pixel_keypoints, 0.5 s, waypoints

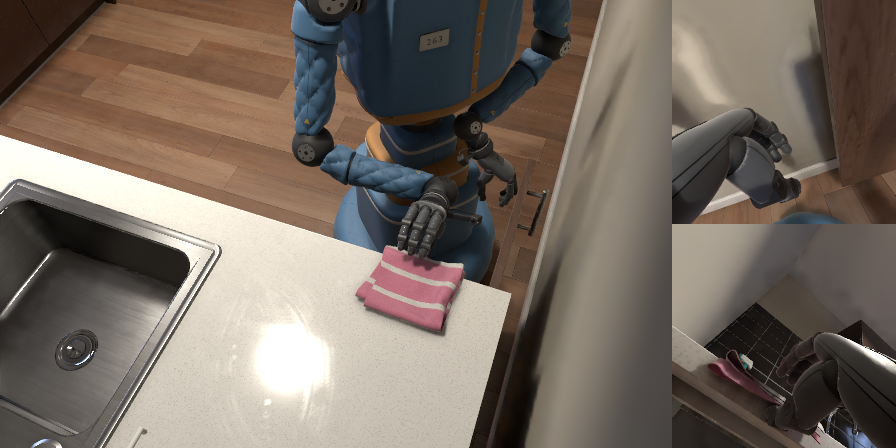R 153 57 1036, -38 85 -36, -14 -44 -89, 39, tips 17 18 124, 26 74 124, 6 74 124, -15 73 121. L 417 -69 1495, -3 73 68, -97 -20 17, 33, tips 17 -22 124, 26 -71 125, 6 -71 125, -15 -72 121. Camera 1817, -8 -56 -82

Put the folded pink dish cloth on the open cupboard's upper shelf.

R603458492582546485581531498t500507500i500492500m500490500r500490500 L665406500645457500665463500t500500500i500499500m500500500r500501500
